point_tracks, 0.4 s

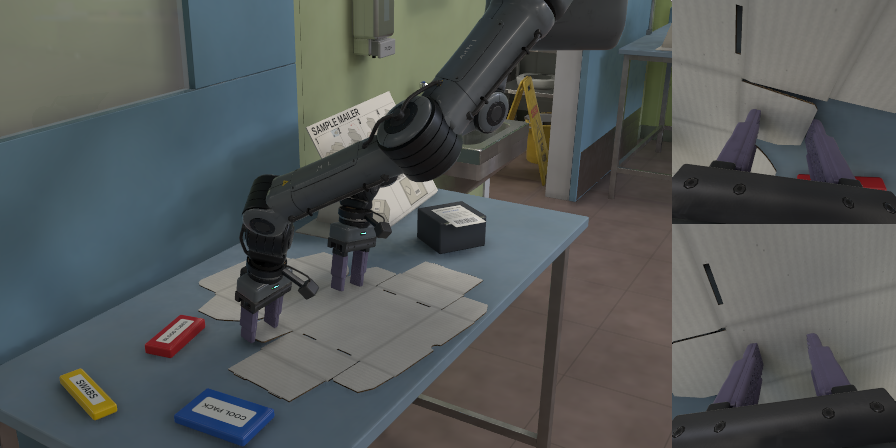R 23 117 1611, -11 97 23, -66 10 -74, 49. L -138 186 1442, -13 82 55, -63 36 -69, 50. Base. Camera 1574, -2 -93 -37
0: (353.3, 223.4, 1.583)
1: (357.4, 277.9, 1.637)
2: (335.3, 283.2, 1.586)
10: (264.5, 273.3, 1.375)
11: (245.4, 334.0, 1.418)
12: (272.1, 316.7, 1.465)
base: (0.000, 0.000, 0.000)

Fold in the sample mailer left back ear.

0: (354.4, 225.9, 1.587)
1: (357.7, 280.6, 1.639)
2: (335.9, 285.4, 1.588)
10: (264.8, 261.0, 1.368)
11: (250.7, 320.4, 1.421)
12: (276.4, 301.0, 1.464)
